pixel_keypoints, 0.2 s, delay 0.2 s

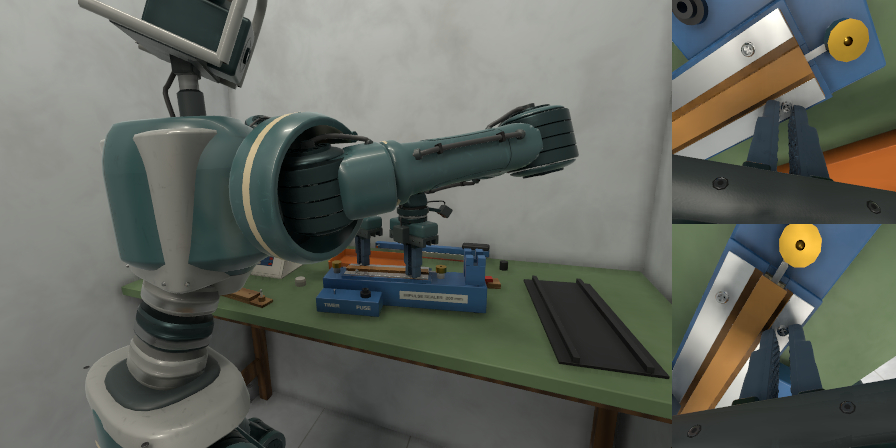R 179 109 797, 6 97 23, 51 17 -84, 10. L 71 94 891, 5 97 23, -50 -17 85, 10. Base. Camera 391, -6 -97 -23

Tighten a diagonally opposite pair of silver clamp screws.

R578495496569570483587569510 L522485504516553491532552516 B500500500
